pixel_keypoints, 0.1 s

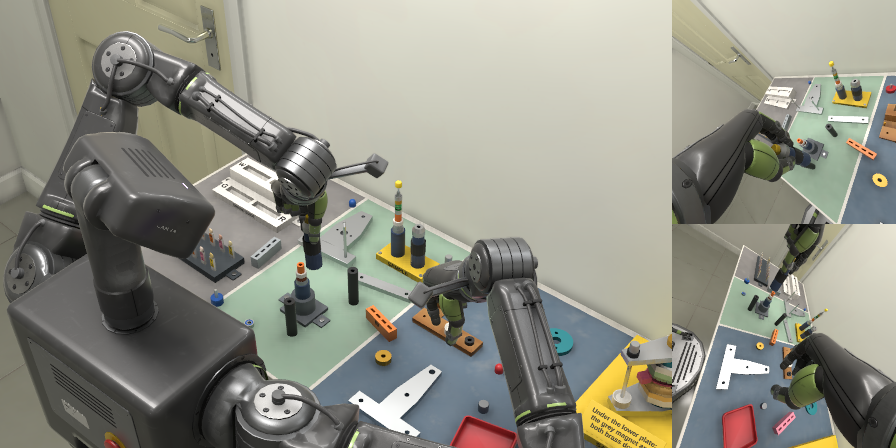R 154 148 1280, 4 78 62, -39 -56 73, 15, tips 15 25 125, 15 68 126, 6 43 74, -10 40 66, -21 39 60. L -37 9 1401, 3 78 63, 17 61 -77, 12, tips 15 -33 124, 24 -59 125, 6 -62 125, -10 -43 56, -22 -42 51. Base. Camera 1926, -3 -78 -62

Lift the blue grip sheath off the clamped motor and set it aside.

R609558500612665498599639501t500501500i500500500m500500499l500500500 L475424491480524495480512488t501483495i499508497m500510496r500501500l501501501 B500500500
